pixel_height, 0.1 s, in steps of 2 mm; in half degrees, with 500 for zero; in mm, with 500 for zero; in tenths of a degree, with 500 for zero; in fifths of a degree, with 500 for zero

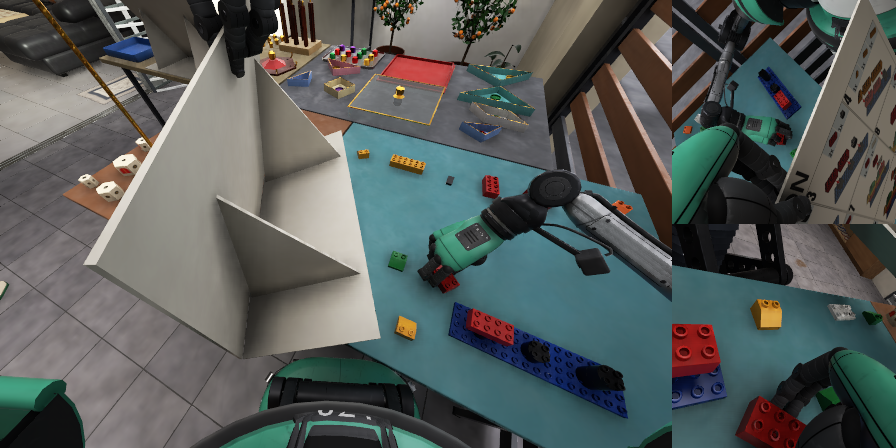R 208 428 173, 0 100 0, -94 1 -33, 32, tips 14 21 124, 23 67 126, 6 69 124, -10 43 56, -22 41 51. L -91 75 243, -15 99 9, -84 -17 51, 0, tips 25 -41 124, 23 -54 127, 5 -43 120, -10 -43 56, -22 -42 51. Base. Head 3 44. Camera 1225, -1 82 57, 100 1 0

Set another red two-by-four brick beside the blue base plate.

R446268408500501500520t501490500i500514500m500513501r500498504l501498504 L234049575500500500500t483474487i497513495m499509493r500500500l501501501 B500500500
